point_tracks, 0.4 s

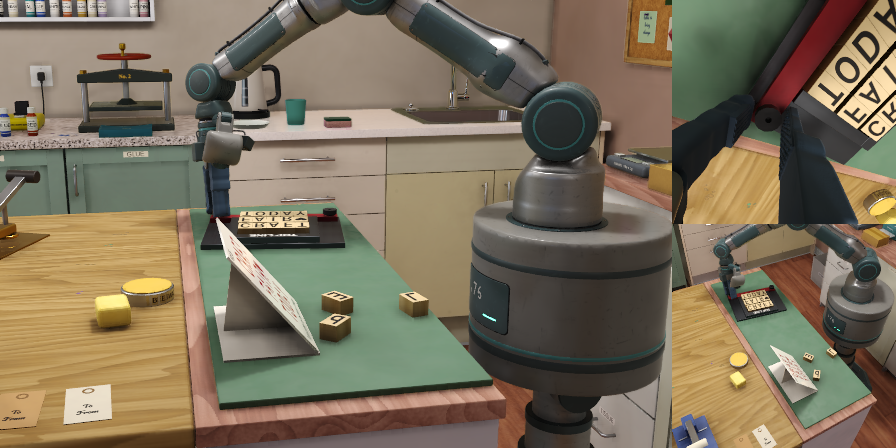R -226 -27 1671, 7 100 6, 37 2 -93, 33. Base. Camera 429, 0 -97 -24
0: (215.1, 148.3, 1.664)
1: (216.6, 209.3, 1.695)
2: (223.3, 209.6, 1.646)
base: (0.000, 0.000, 0.000)

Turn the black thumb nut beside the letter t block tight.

0: (212.0, 149.1, 1.658)
1: (213.2, 210.5, 1.688)
2: (238.2, 206.4, 1.675)
